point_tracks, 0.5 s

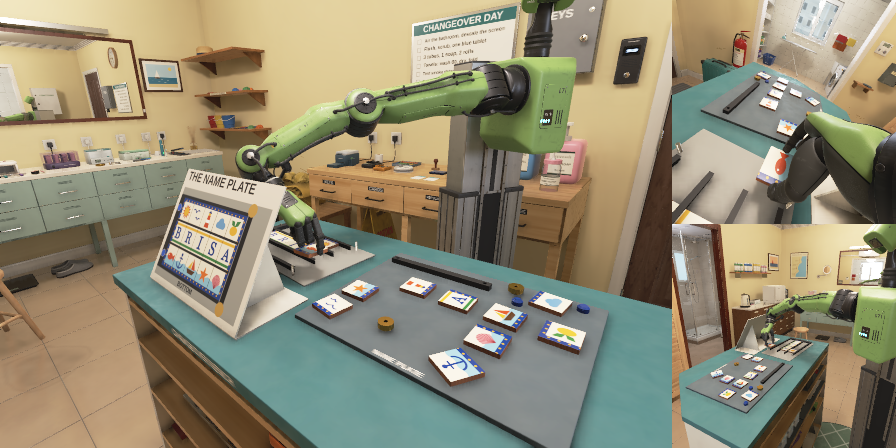R -58 50 788, 23 87 43, 68 17 -72, 33, tips 15 14 124, 15 79 126, 7 45 63, -10 43 56. Base. Camera 367, -3 -95 -32
0: (294.2, 196.8, 0.737)
1: (301.8, 242.6, 0.807)
2: (316.6, 247.8, 0.769)
3: (0.015, 0.014, 0.124)
4: (0.015, 0.079, 0.126)
5: (0.007, 0.045, 0.063)
6: (-0.010, 0.043, 0.056)
base: (0.000, 0.000, 0.000)

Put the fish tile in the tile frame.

0: (299.5, 211.3, 0.748)
1: (306.8, 255.8, 0.814)
2: (317.3, 260.5, 0.787)
3: (0.016, 0.024, 0.124)
4: (0.015, 0.071, 0.125)
